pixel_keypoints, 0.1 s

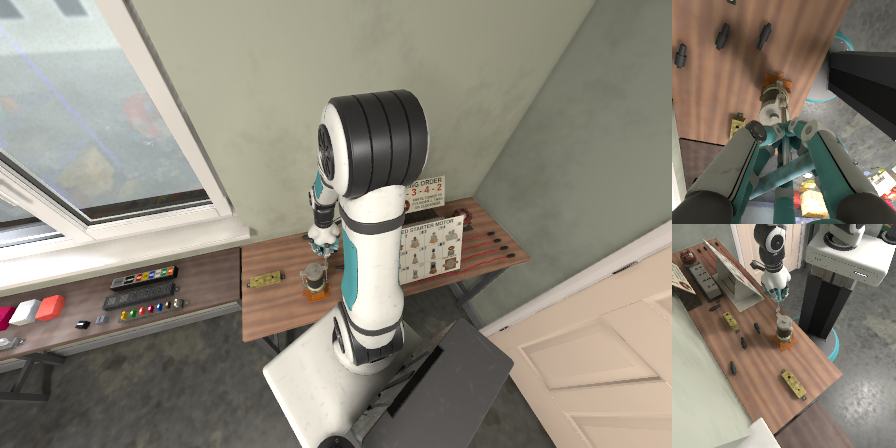R -43 100 823, -2 71 71, -35 66 -67, 2, tips 0 -9 146, 10 -4 147, 7 7 147, -4 7 148, -7 -3 149. Base. Camera 1008, 0 -64 -76

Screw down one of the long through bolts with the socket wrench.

R487505500489532511485546489t502523484i474508481m481473474r520469469l528510479 B500500500
